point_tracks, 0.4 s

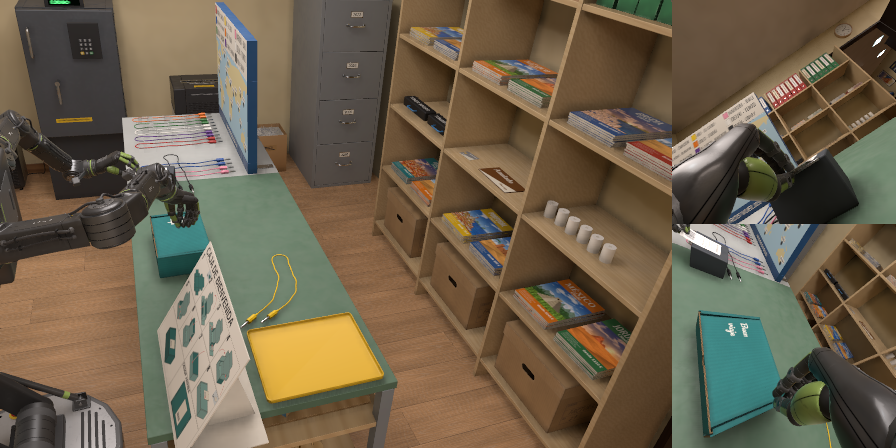R -454 -4 1612, -7 85 52, 42 -45 79, 0, tips 15 41 124, 21 51 126, 4 49 125, -12 51 121, -28 53 109. L -747 -195 2068, 83 38 41, -53 77 36, 0, tips 15 -41 124, 20 -53 125, 4 -54 125, -13 -52 122, -28 -51 109. Base. Camera 1899, 7 -85 -52
0: (175.3, 185.0, 1.549)
1: (176.4, 223.2, 1.604)
2: (180.8, 220.1, 1.620)
3: (0.015, 0.041, 0.124)
4: (0.021, 0.051, 0.126)
5: (0.004, 0.049, 0.125)
6: (-0.012, 0.051, 0.121)
7: (-0.028, 0.053, 0.109)
10: (102.1, 157.0, 2.019)
11: (133.4, 172.8, 2.072)
12: (135.5, 168.5, 2.065)
13: (0.015, -0.041, 0.124)
14: (0.020, -0.053, 0.125)
15: (0.004, -0.054, 0.125)
16: (-0.013, -0.052, 0.122)
17: (-0.028, -0.051, 0.109)
base: (0.000, 0.000, 0.000)

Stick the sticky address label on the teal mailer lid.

0: (175.4, 185.0, 1.548)
1: (176.5, 223.2, 1.603)
2: (181.0, 220.1, 1.619)
3: (0.015, 0.044, 0.123)
4: (0.021, 0.047, 0.124)
10: (99.8, 144.7, 1.994)
11: (131.5, 161.2, 2.047)
12: (133.6, 156.7, 2.040)
13: (0.016, -0.055, 0.119)
14: (0.020, -0.045, 0.123)
15: (0.004, -0.051, 0.124)
16: (-0.012, -0.049, 0.121)
